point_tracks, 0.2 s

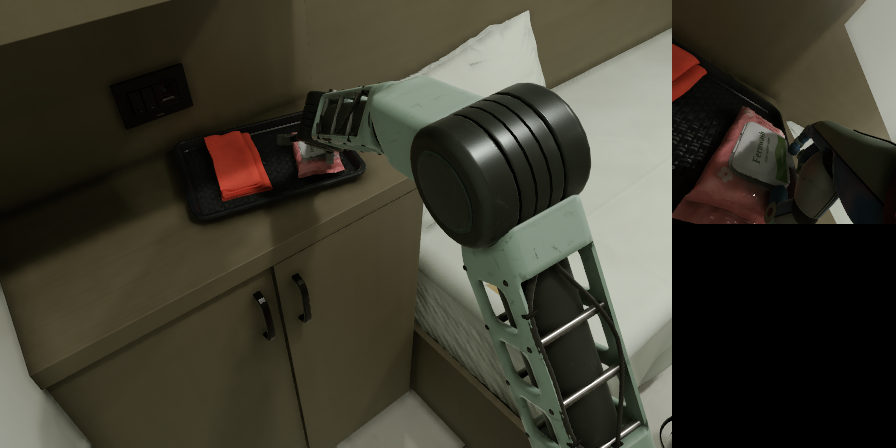R -12 -148 1017, 6 54 84, 4 -84 54, 24, tips 12 18 89, 12 72 92, 5 37 54, -8 36 48, -18 35 44. Camera 1481, -5 -74 -67
0: (324.0, 104.4, 0.916)
1: (328.4, 157.2, 1.005)
2: (329.4, 140.3, 1.029)
3: (0.012, 0.018, 0.089)
4: (0.012, 0.072, 0.092)
5: (0.005, 0.037, 0.054)
6: (-0.008, 0.036, 0.048)
7: (-0.018, 0.035, 0.044)

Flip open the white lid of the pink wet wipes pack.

0: (324.4, 108.0, 0.922)
1: (329.2, 156.7, 1.015)
2: (329.9, 145.3, 1.031)
3: (0.013, 0.019, 0.089)
4: (0.013, 0.062, 0.089)
5: (0.005, 0.038, 0.053)
6: (-0.008, 0.036, 0.047)
7: (-0.018, 0.035, 0.043)
